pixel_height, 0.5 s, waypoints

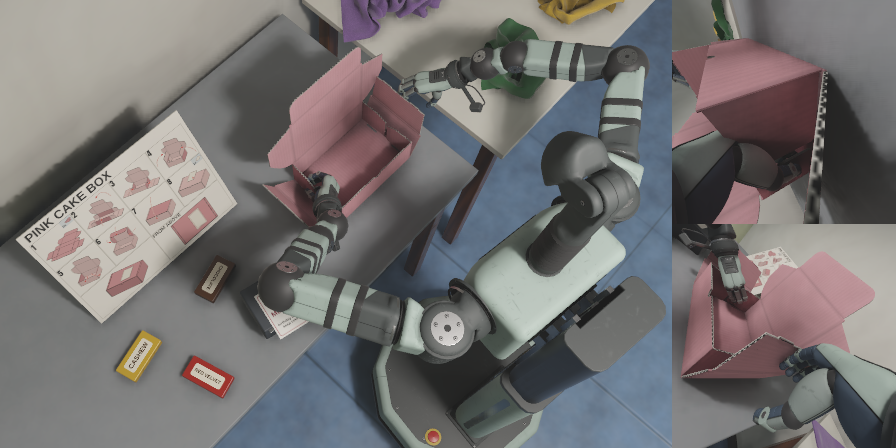R 221 1462 914, -26 97 0, -97 -26 2, 57, tips 13 5 104, 17 74 106, 3 74 105, -10 74 102. L -32 1552 724, -65 63 43, -59 -6 -81, 0, tips 12 -31 104, 21 -40 105, 4 -43 104, -10 -44 101. Base. Camera 1585, 2 93 38, 100 -2 0

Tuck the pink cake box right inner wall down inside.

R394115091489436541501t500500500i501500500m500499500r500500500 L309189021501501503500t503480492i496510495m500503498r501501500 B500500500
